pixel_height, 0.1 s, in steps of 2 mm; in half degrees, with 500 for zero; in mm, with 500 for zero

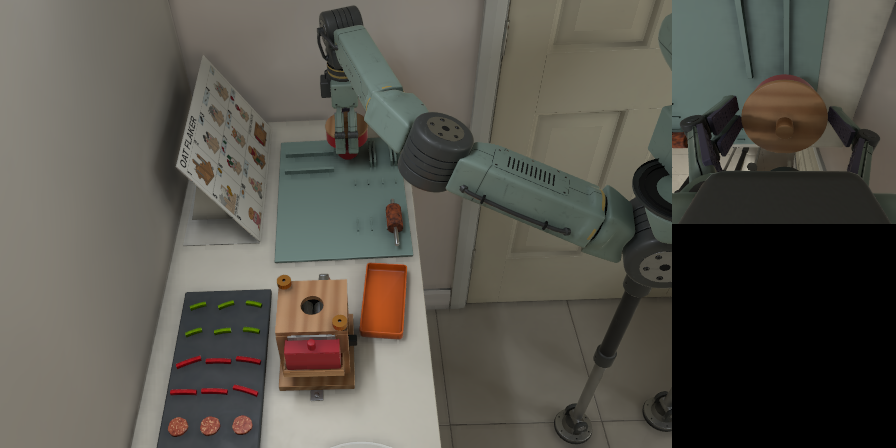R -25 905 1120, 0 100 0, 0 0 100, 107. Camera 1728, -4 73 69, 100 5 0

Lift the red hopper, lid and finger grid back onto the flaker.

R346131412500500500470
